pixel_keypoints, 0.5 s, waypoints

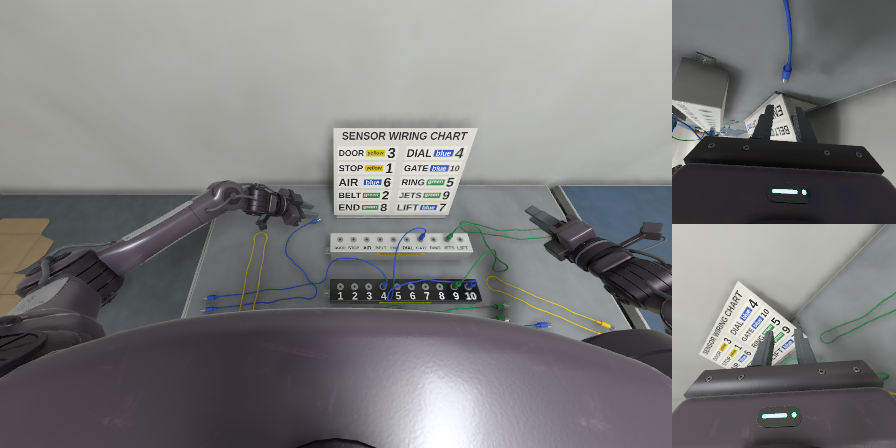R 483 -20 544, -13 -58 81, 70 52 48, 28. L -80 -43 748, 63 8 77, -43 -79 44, 28. Base. Head 0 60. Camera 708, 0 -50 -87

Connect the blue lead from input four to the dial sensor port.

R747535501 L446476517473475515478492516 B500500500 E499500
